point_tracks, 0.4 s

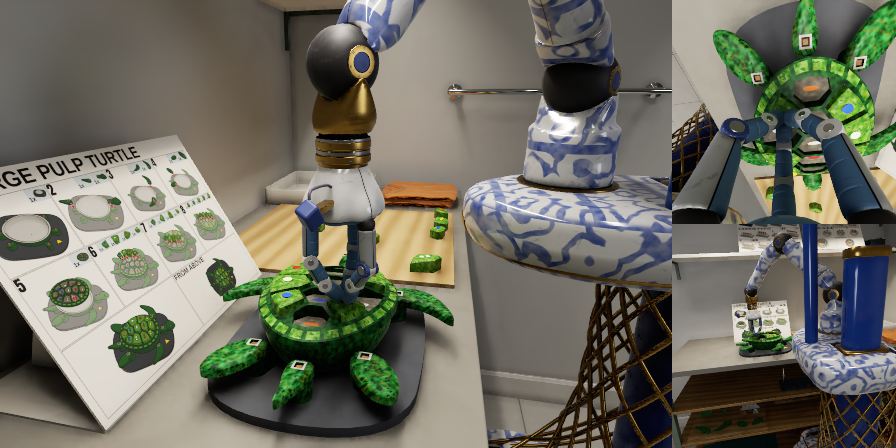R 10 77 536, 1 95 30, -62 -23 75, 0, tips 0 -8 147, 6 3 147, -6 3 147. Base. Camera 1149, -1 -96 -29
0: (342.5, 188.7, 0.500)
1: (348.7, 290.6, 0.529)
2: (338.0, 284.9, 0.544)
3: (0.000, -0.008, 0.147)
4: (0.006, 0.003, 0.147)
5: (-0.006, 0.003, 0.147)
base: (0.000, 0.000, 0.000)

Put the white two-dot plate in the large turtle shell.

0: (342.7, 184.0, 0.499)
1: (349.2, 286.5, 0.527)
2: (338.5, 280.9, 0.542)
3: (0.000, -0.003, 0.144)
4: (0.000, 0.000, 0.144)
5: (0.000, 0.000, 0.144)
